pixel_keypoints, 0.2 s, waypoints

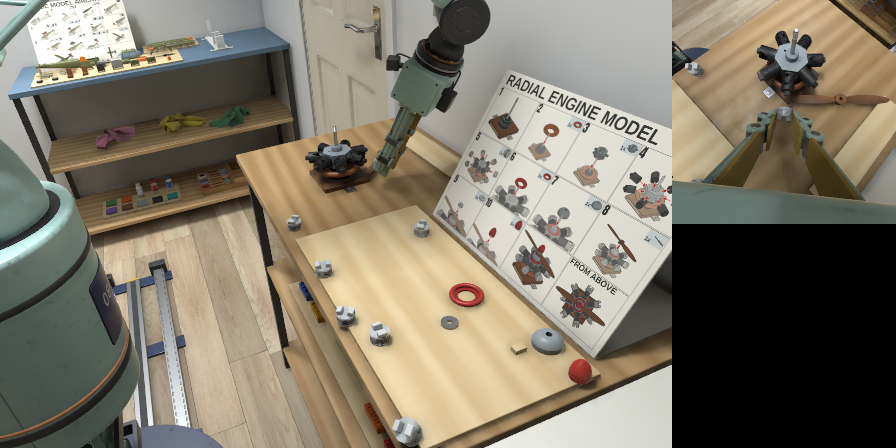R 111 -136 1110, -30 66 68, 51 -50 71, 28. Camera 1353, -9 -84 -53

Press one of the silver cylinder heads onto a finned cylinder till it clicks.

R573337501546410503554398499
